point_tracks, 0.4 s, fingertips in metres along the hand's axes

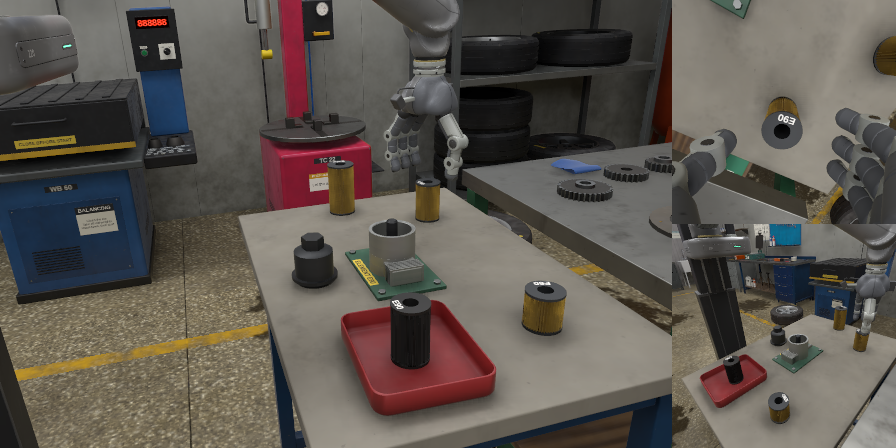R 185 -122 1106, 4 93 37, -64 -26 72, 99, tips 0 -61 176, 30 60 178, 0 61 178, -30 60 178. Camera 429, -5 -93 -38
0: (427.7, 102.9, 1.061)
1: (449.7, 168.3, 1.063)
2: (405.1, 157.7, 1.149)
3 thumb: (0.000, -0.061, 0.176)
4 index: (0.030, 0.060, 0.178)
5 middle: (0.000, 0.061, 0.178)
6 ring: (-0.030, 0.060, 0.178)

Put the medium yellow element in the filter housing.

0: (428.3, 122.0, 1.072)
1: (444.4, 184.9, 1.086)
2: (411.4, 176.0, 1.150)
3 thumb: (0.000, -0.049, 0.176)
4 index: (0.030, 0.040, 0.178)
5 middle: (0.000, 0.041, 0.178)
6 ring: (-0.030, 0.040, 0.178)
